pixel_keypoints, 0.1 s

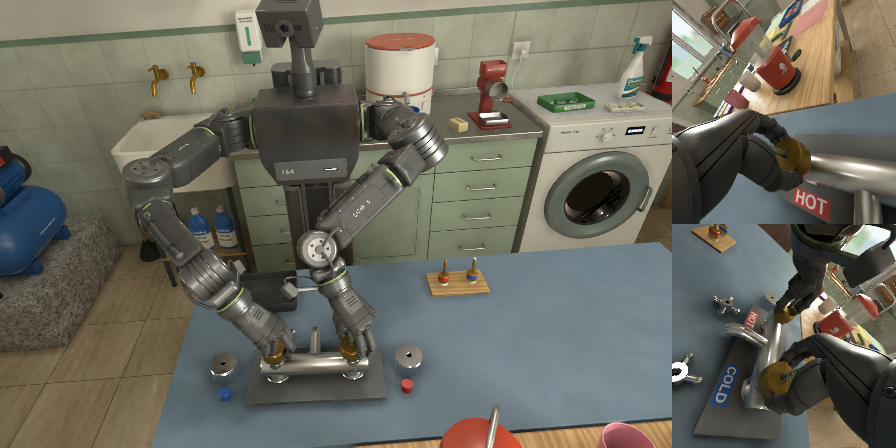R -120 239 795, 4 82 57, 95 16 -29, 38, tips 13 14 104, 20 65 105, 5 65 105, -8 34 48, -18 35 43. L 32 231 792, 5 82 57, -69 -38 61, 38, tips 12 -13 104, 20 -64 105, 5 -63 105, -9 -35 47, -18 -35 42. Base. Camera 735, -6 -82 -57

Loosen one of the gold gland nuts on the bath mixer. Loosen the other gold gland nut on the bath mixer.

R426619500425687489448683512t501518496i499488498m500489497r499501499l500500500 L511612500504675487526684513t504479496i499510498m500509497r500500500l501501500 B500500500
